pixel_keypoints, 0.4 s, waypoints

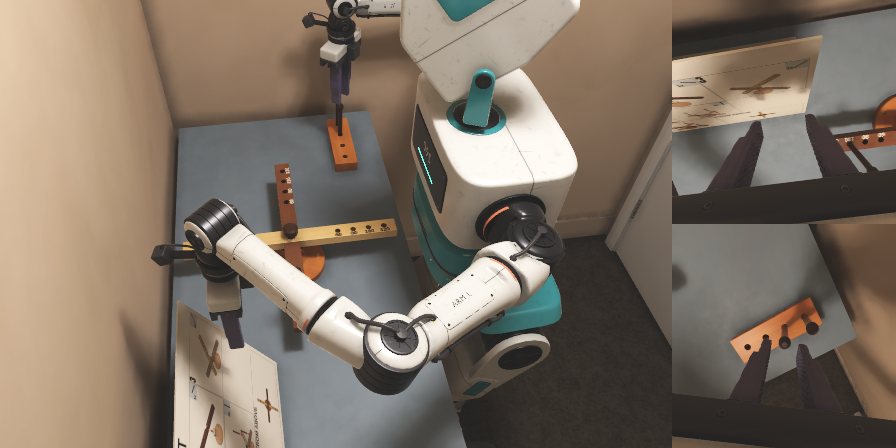R 12 -339 1604, 0 67 75, 48 -65 58, 34. L -172 174 1053, 0 66 75, -14 -74 66, 56. Base. Camera 1143, 0 -66 -75

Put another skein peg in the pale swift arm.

R504264517499330517508314516 L390588500 B500500500
